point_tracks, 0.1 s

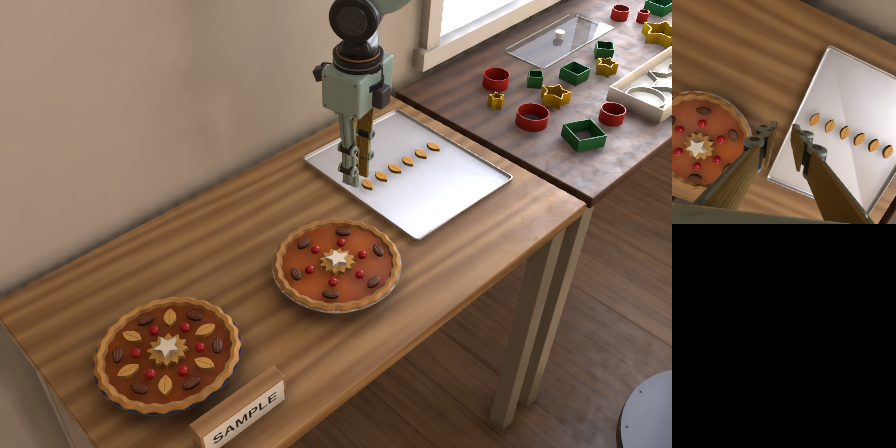R 40 -107 1454, 1 74 67, 55 -56 62, 27. Camera 998, -1 -74 -67
0: (356.0, 118.2, 1.373)
1: (348.9, 175.1, 1.439)
2: (361.4, 162.8, 1.468)

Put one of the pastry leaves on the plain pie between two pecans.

0: (363.6, 111.6, 1.407)
1: (354.6, 166.6, 1.475)
2: (370.0, 156.2, 1.501)
